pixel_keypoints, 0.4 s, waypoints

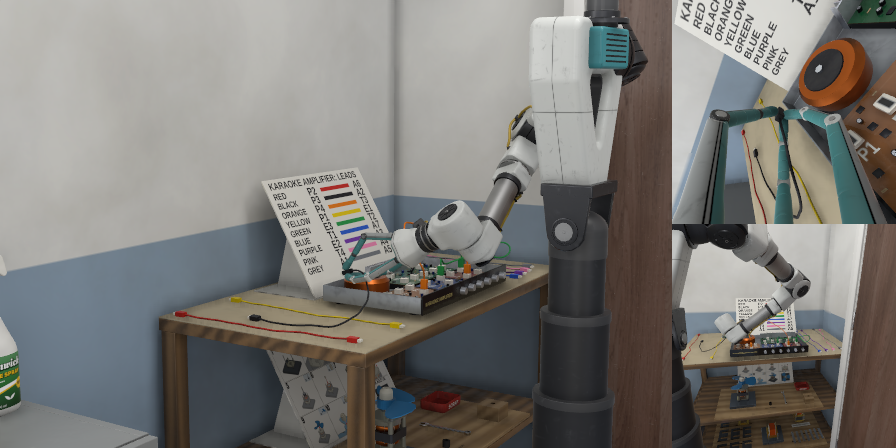R 31 111 2180, -74 38 55, 38 92 -11, 4, tips 0 -17 198, 4 2 198, -4 2 198. Base. Camera 1345, 0 -99 -15

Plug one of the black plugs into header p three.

R555544500512568500514579500t500508498i489494495m511494495
